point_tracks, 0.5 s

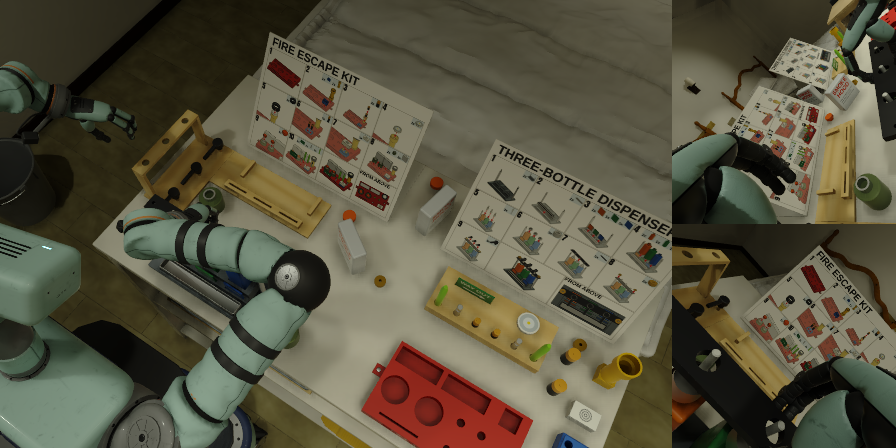R -269 16 1116, 0 45 90, 54 -76 37, 30, tips 12 17 104, 19 60 105, 6 60 105. L -444 -180 1132, 21 41 89, -97 21 13, 40, tips 13 -13 105, 20 -66 106, 5 -66 106. Base. Camera 1192, 0 -45 -89
0: (186.7, 202.4, 1.008)
1: (193.2, 240.6, 1.106)
2: (208.9, 221.6, 1.125)
3: (0.012, 0.017, 0.104)
4: (0.019, 0.060, 0.105)
5: (0.006, 0.060, 0.105)
10: (80.9, 98.3, 1.025)
11: (103.8, 137.7, 1.136)
12: (130.7, 131.0, 1.128)
13: (0.013, -0.013, 0.105)
14: (0.020, -0.066, 0.106)
15: (0.005, -0.066, 0.106)
base: (0.000, 0.000, 0.000)

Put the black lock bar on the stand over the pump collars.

0: (187.4, 205.9, 1.018)
1: (196.7, 240.2, 1.120)
2: (207.6, 226.8, 1.132)
3: (0.015, 0.044, 0.096)
4: (0.018, 0.047, 0.102)
5: (0.004, 0.047, 0.101)
13: (0.013, -0.014, 0.104)
14: (0.020, -0.065, 0.106)
